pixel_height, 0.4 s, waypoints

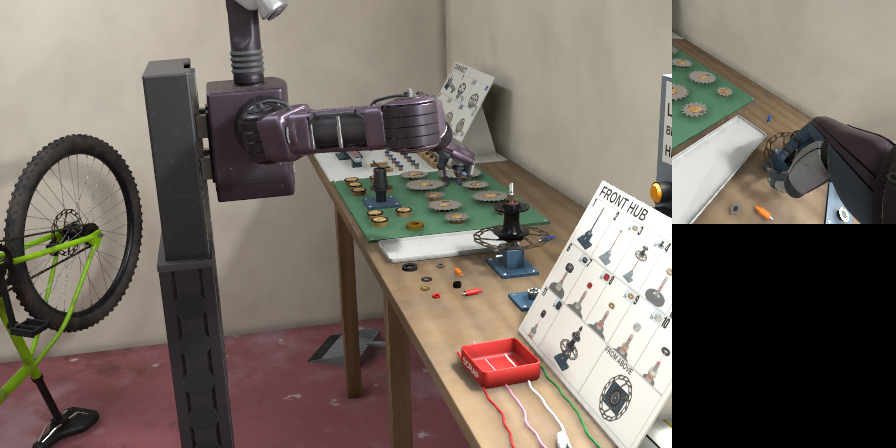R 216 478 1745, -8 96 28, 97 1 25, 8, tips 13 24 104, 13 53 104, 5 36 61, -8 34 54, -18 33 49. Base. Camera 673, -2 30 95, 100 6 0

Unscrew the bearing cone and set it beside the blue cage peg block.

R508174206495519498504t499498501i499505501m500500502r500500501l500499501 B500500500
